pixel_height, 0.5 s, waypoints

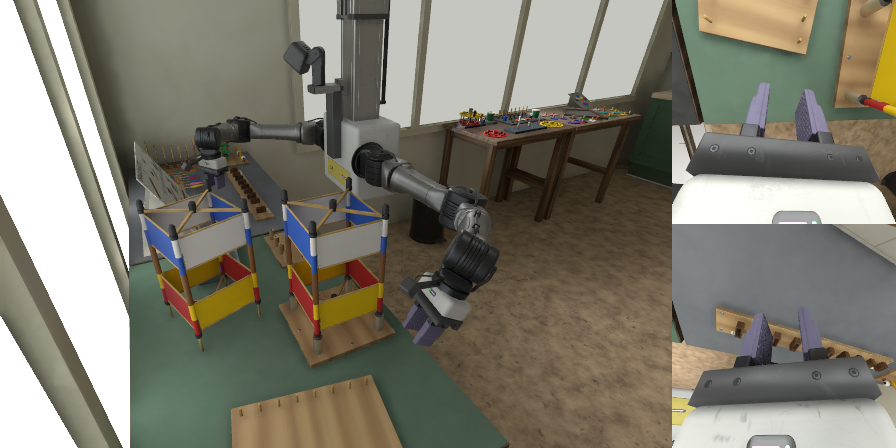R -448 539 1288, 0 100 0, -86 0 52, 32. L 152 520 520, -45 88 -14, -29 0 96, 32. Camera 676, 0 48 87, 100 1 0

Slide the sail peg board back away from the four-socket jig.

R215183138500500500500 L428325169500500500500
